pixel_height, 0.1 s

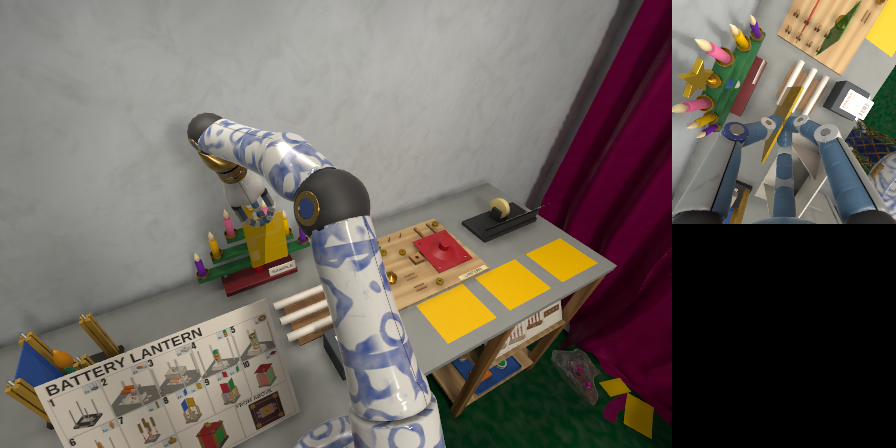R -176 505 616, 22 96 20, 45 8 -89, 0, tips 0 -10 147, 5 3 146, -5 4 146. Base. Camera 857, 0 65 76, 100 0 0

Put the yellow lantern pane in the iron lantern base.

R262217352500500500501t500513493i484491489m514491490 B500550501
